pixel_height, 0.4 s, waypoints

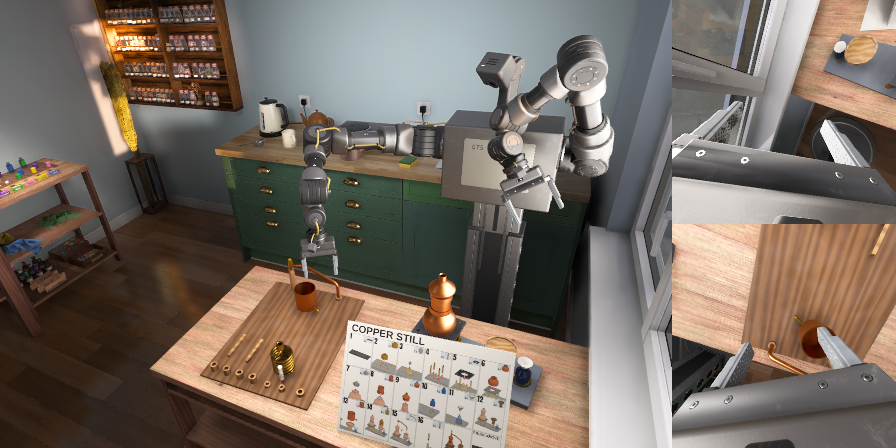R -115 891 1198, 2 99 -14, -99 0 -11, 89. L 526 642 1088, 39 80 -45, -79 55 29, 110. Base. Camera 1079, -4 51 86, 100 7 0

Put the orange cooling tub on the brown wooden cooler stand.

R303277135501496500500 L537211437500500500500 B500500500
